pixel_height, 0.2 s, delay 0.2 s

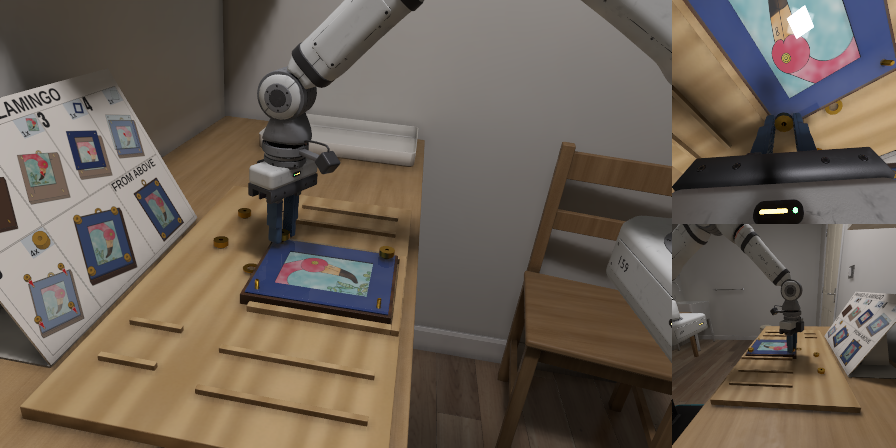R -58 386 750, 0 100 0, -59 0 -81, 24. Camera 444, 3 44 90, 100 -8 0

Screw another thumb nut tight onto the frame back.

R281231058500602500477
